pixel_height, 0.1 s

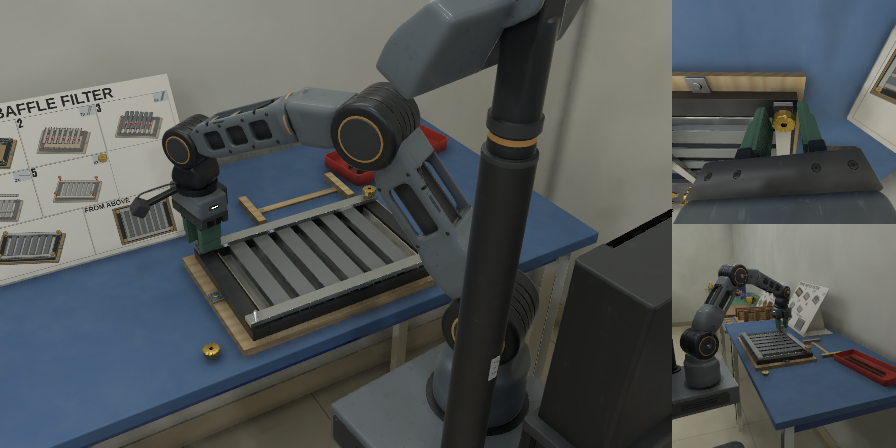R -225 718 1023, 0 100 0, -66 1 76, 33. Base. Camera 766, 1 56 83, 100 -1 0

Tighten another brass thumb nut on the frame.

R202237048500489500467 B500500500
